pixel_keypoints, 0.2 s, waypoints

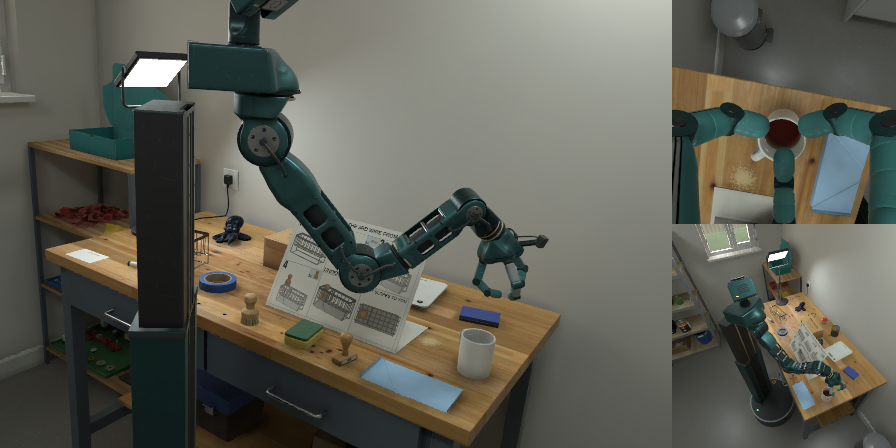R 388 165 1292, 23 96 16, -79 29 -54, 28, tips 0 -22 136, 19 11 137, -19 11 136. Base. Camera 704, 7 -96 -28

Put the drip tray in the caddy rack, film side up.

R665564484674637487657646484t500500500i500500500m500500500 B500500500
